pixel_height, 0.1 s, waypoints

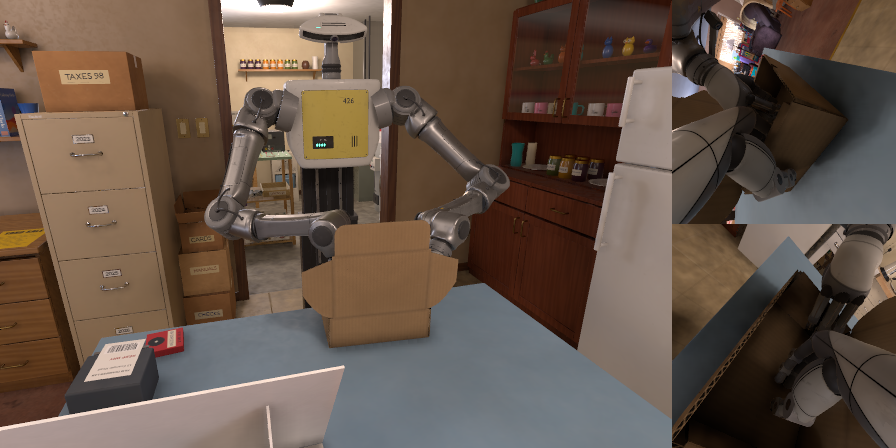R 39 518 836, -20 95 -23, 98 21 5, 20, tips 16 32 134, 25 68 135, 7 69 135, -11 70 132. L 195 505 849, 5 86 -51, 99 3 16, 13, tips 17 -39 132, 25 -68 134, 6 -67 134, -11 -67 130. Base. Camera 542, -1 31 95, 100 2 0

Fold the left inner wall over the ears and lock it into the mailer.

R354323010499500501515t500500500i504530503m500499500r500500500 L419312037472500495487t499486496i499510498m500504498r500500500 B500500500
